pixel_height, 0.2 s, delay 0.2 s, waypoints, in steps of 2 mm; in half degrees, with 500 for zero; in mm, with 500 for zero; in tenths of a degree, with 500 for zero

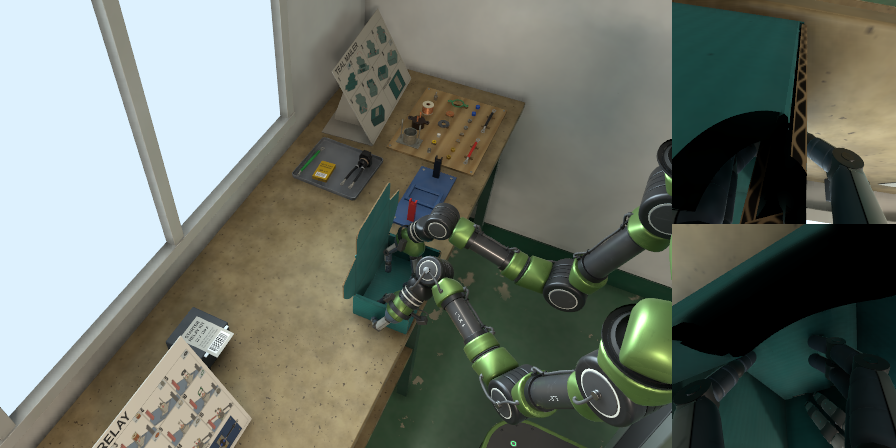R 175 1421 1077, -21 94 -28, 70 -6 -71, 57, tips 0 -40 145, 12 34 147, -12 34 147. L 105 1415 936, -46 84 29, -43 8 -90, 6, tips 0 10 143, 12 -13 146, -12 -14 146. Base. Camera 2243, 0 75 67, 100 0 0

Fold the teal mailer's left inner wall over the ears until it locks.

R399277406499500498489t500508499i500494499m500494499 L375315414500500500503t500501500i500498500m500499500 B500500500
